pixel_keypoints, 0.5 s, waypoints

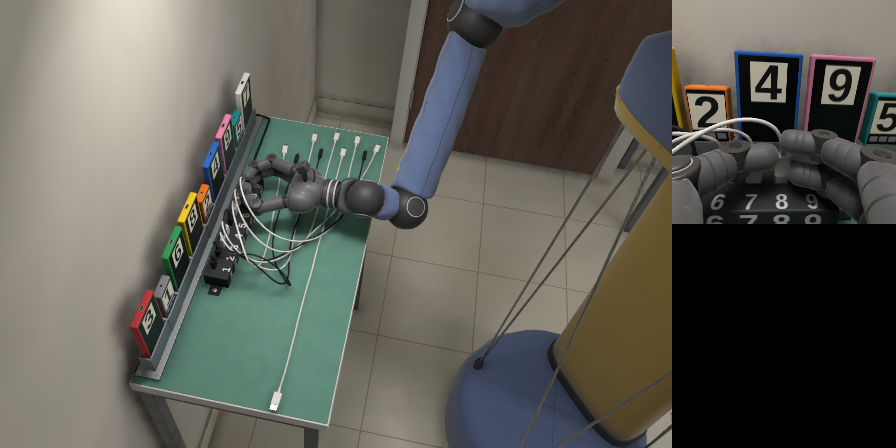R -194 -89 1341, -96 -15 22, 25 -75 61, 3, tips 0 -16 159, 15 5 160, -15 14 161. Base. Camera 1889, 4 -61 -79

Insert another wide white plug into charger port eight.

R461449502406442504409433501t500506497i500496497m500494497 B500500500
